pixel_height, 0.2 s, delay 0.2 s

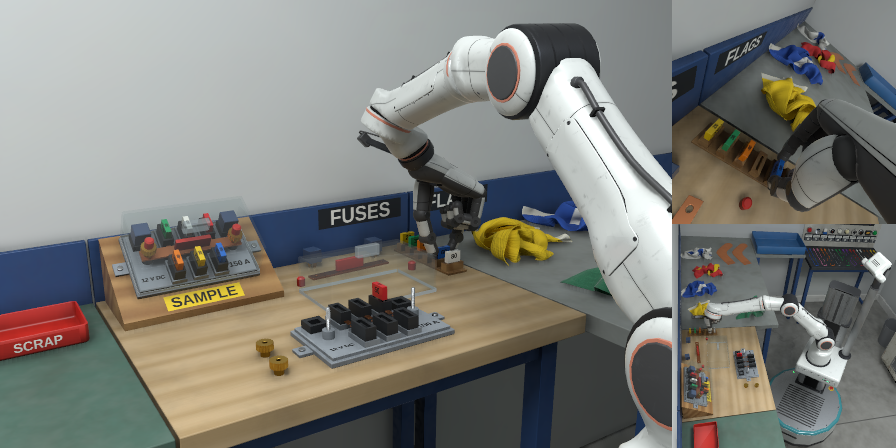R 199 371 1218, 0 100 1, 88 0 48, 11, tips 21 43 176, 22 87 178, 9 62 98, -14 57 88, -30 57 79. Base. Camera 415, 0 26 97, 100 2 0

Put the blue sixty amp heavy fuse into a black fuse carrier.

R442230075500498500489t501514496i502488496m500500494r500501494l500501495 B500500500
